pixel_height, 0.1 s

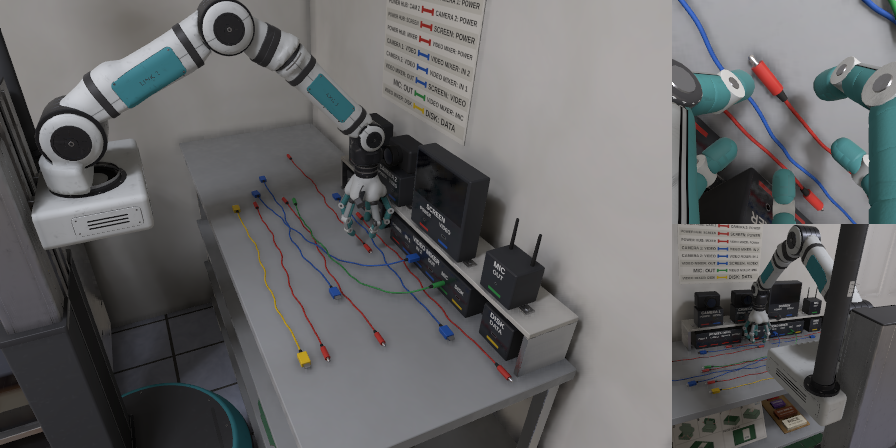R 75 691 1090, 0 100 -3, -40 3 92, 71, tips 0 -44 147, 42 -13 147, 26 35 147, -26 35 146, -42 -13 147. Base. Camera 755, 0 53 85, 100 0 0

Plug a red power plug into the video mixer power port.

R364225062500500500500t500500500i500500500m500500500r500500500l499500500 B500500500
